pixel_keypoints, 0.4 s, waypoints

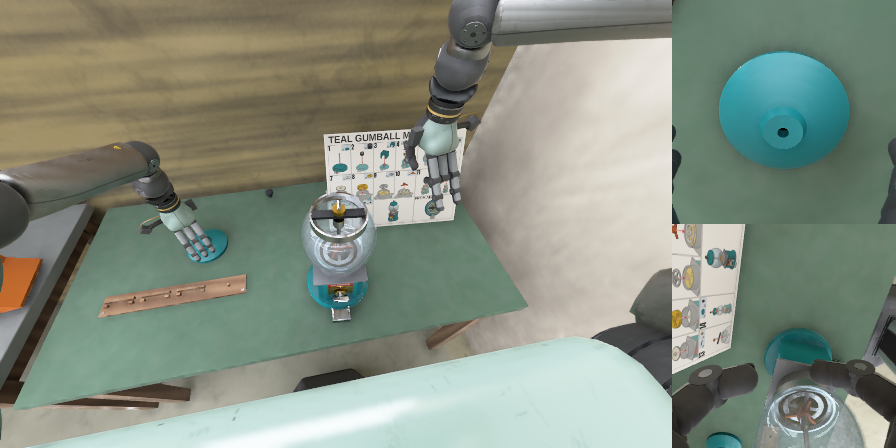R 192 -110 574, -1 60 80, 40 74 -55, 33, tips 0 -26 129, 23 98 133, 0 24 131, -23 100 132. L -448 40 793, 2 61 79, -64 -60 48, 126, tips 0 84 140, 23 -83 142, 0 -83 141, -23 -83 141. Base. Camera 730, 0 -60 -80

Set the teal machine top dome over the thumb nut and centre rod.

R599357500577417497588437503t500500500i500504496m500500500r500504496 L349485533358500528376542531t500500500i500499499m500500500r500500500 B500500500
